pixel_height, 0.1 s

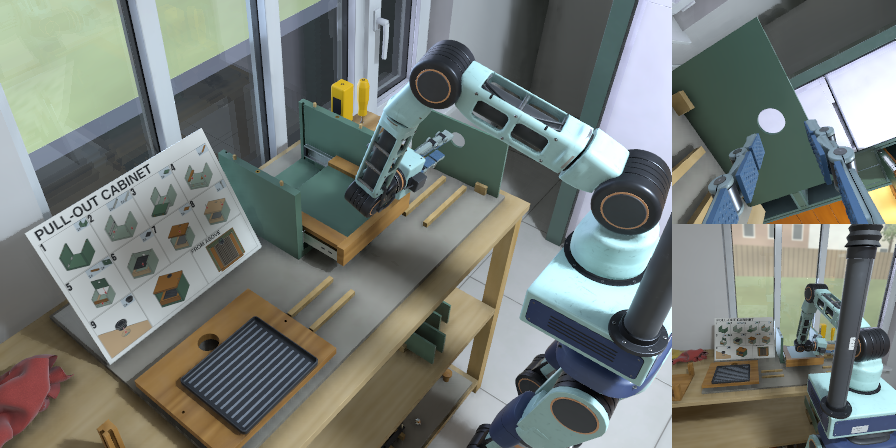R 238 957 1289, 64 12 76, 23 -97 -5, 49. Base. Camera 1119, 0 68 73, 100 0 0

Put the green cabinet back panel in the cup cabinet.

R446140163495498481500
